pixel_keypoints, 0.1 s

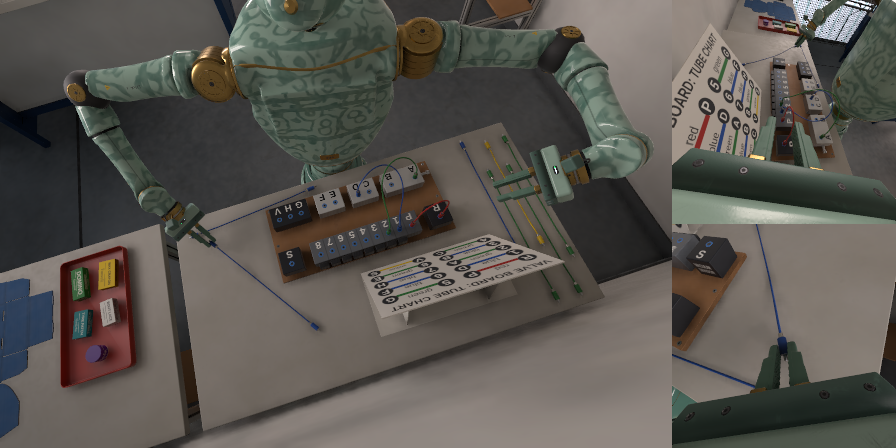R -403 55 1008, 57 64 52, -65 74 -20, 12. L 371 -74 710, -78 27 57, -9 -94 32, 24. Base. Camera 1801, -7 -33 -94

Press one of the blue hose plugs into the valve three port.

R345490512378522510373529512 L726420500661436500665463500 B500500500
